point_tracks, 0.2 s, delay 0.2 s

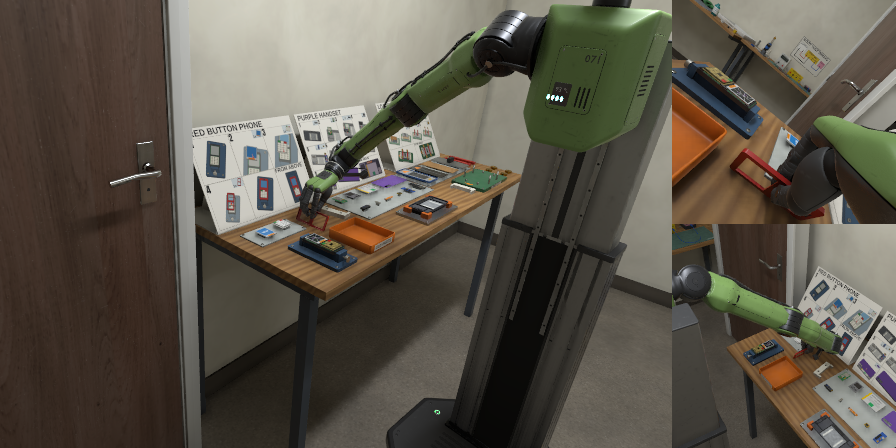R -71 -31 1404, -32 93 19, -53 -1 -85, 0, tips 15 38 124, 21 51 126, 4 52 125, -12 49 122. Base. Camera 584, 10 -91 -40
0: (324.0, 175.2, 1.381)
1: (313.2, 213.0, 1.413)
2: (309.4, 212.8, 1.396)
3: (0.015, 0.038, 0.124)
4: (0.021, 0.051, 0.126)
5: (0.004, 0.052, 0.125)
6: (-0.012, 0.049, 0.122)
base: (0.000, 0.000, 0.000)

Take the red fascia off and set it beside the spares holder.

0: (324.6, 175.7, 1.382)
1: (313.9, 213.3, 1.415)
2: (309.7, 213.2, 1.397)
3: (0.015, 0.035, 0.125)
4: (0.021, 0.055, 0.127)
5: (0.004, 0.056, 0.125)
6: (-0.013, 0.053, 0.122)
